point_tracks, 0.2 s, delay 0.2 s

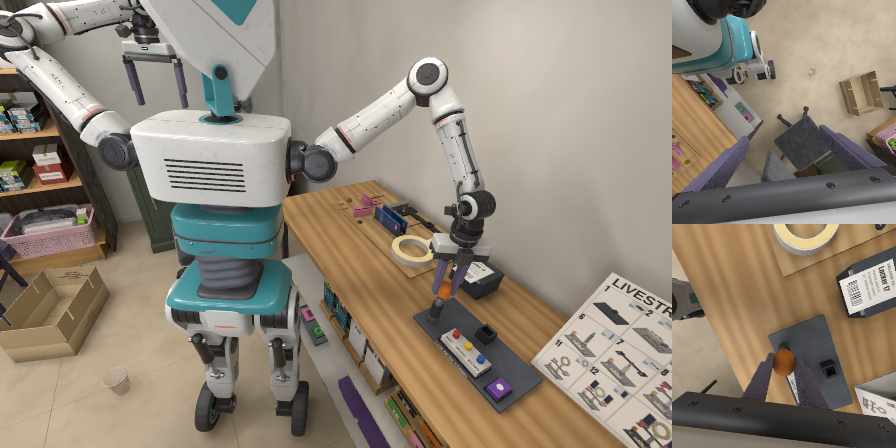R 288 173 798, -7 83 56, 100 7 2, 35. L -555 -390 960, -6 83 56, -100 -6 -2, 128. Base. Camera 720, 6 -83 -56
0: (456.3, 253.3, 0.731)
1: (432.8, 287.4, 0.797)
2: (453.4, 288.7, 0.799)
10: (151.4, 59.1, 0.893)
11: (138.7, 99.9, 0.959)
12: (185.2, 103.1, 0.962)
base: (0.000, 0.000, 0.000)

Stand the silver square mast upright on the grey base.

0: (455.4, 256.2, 0.734)
1: (433.7, 289.8, 0.802)
2: (451.4, 290.9, 0.802)
